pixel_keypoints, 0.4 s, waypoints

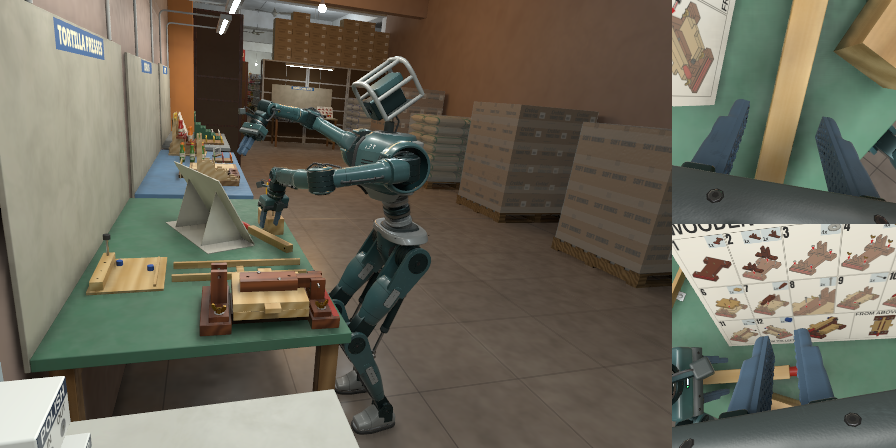R -375 -291 1728, -44 88 -18, -75 -25 61, 18. L -264 -4 1704, -26 85 46, 73 -13 67, 54. Base. Camera 1387, 8 -95 -29

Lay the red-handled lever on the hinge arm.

R420353500 L436480519438516518423521518
